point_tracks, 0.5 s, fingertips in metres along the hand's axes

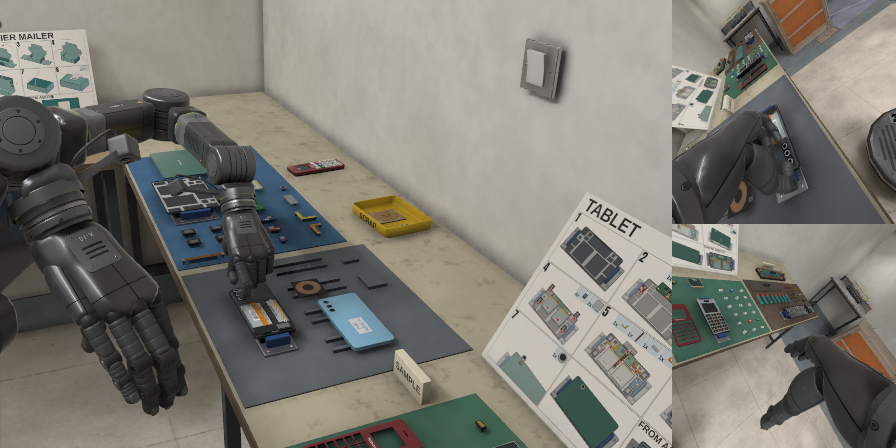R -192 130 651, -3 91 42, 82 26 -52, 96, tips 15 -12 123, 21 106 124, 4 106 125, -13 107 122, -28 104 102. L -168 117 1207, -7 92 38, -41 -38 83, 18, tips 17 -24 107, 17 -71 107, 6 -43 74, -10 -40 66, -21 -39 59. Base. Camera 647, 2 -91 -42
0: (115.2, 247.3, 0.600)
1: (89.5, 340.6, 0.681)
2: (172.2, 386.1, 0.621)
3 thumb: (0.015, -0.012, 0.123)
4 index: (0.021, 0.106, 0.124)
5 middle: (0.004, 0.106, 0.125)
6 ring: (-0.013, 0.107, 0.122)
7 little: (-0.028, 0.104, 0.102)
10: (238.7, 227.0, 1.161)
11: (234.6, 285.8, 1.223)
12: (241.1, 295.9, 1.191)
13 thumb: (0.017, -0.024, 0.107)
14 index: (0.017, -0.071, 0.107)
15 middle: (0.006, -0.043, 0.074)
16 ring: (-0.010, -0.040, 0.066)
17 little: (-0.021, -0.039, 0.059)
base: (0.000, 0.000, 0.000)

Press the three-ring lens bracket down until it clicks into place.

0: (115.5, 247.4, 0.600)
1: (89.8, 340.7, 0.681)
2: (172.4, 386.2, 0.621)
10: (238.8, 226.9, 1.161)
11: (235.2, 286.6, 1.221)
12: (240.6, 295.0, 1.194)
13 thumb: (0.017, -0.028, 0.106)
14 index: (0.017, -0.065, 0.108)
15 middle: (0.006, -0.043, 0.075)
16 ring: (-0.010, -0.041, 0.066)
